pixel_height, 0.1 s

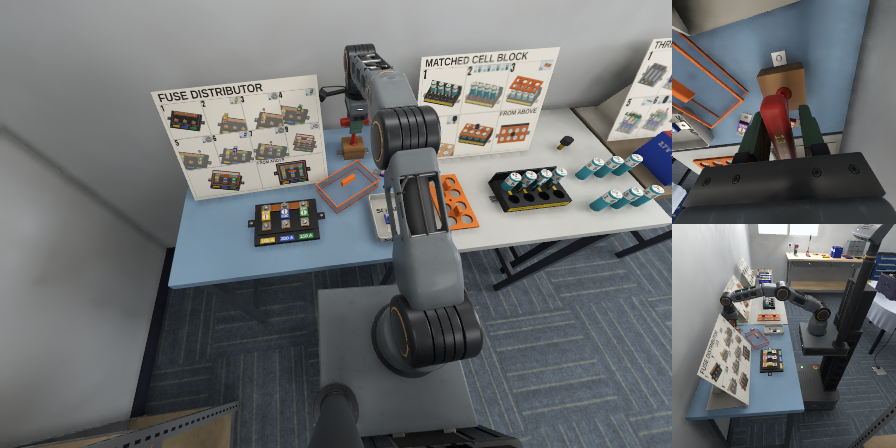R 58 533 668, 0 100 -1, -14 1 99, 36. Base. Head -4 60. Camera 649, 0 87 50, 100 0 0

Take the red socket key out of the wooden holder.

R354124116500500500464 B500500500 E501500
